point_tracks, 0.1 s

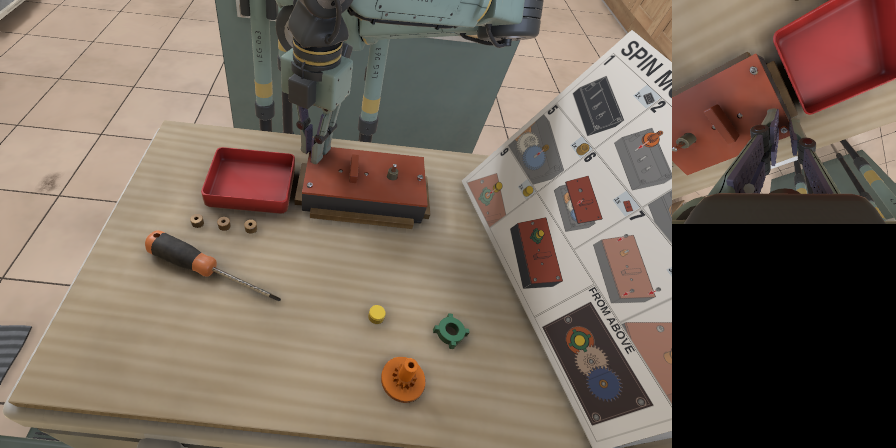R -35 -126 662, -7 63 78, -87 -42 26, 14. Base. Camera 516, 7 -63 -78
0: (315.5, 75.4, 0.569)
1: (322.1, 147.5, 0.658)
2: (304.0, 139.7, 0.666)
base: (0.000, 0.000, 0.000)

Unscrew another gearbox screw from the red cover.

0: (316.1, 75.6, 0.569)
1: (319.0, 146.1, 0.659)
2: (308.2, 141.5, 0.664)
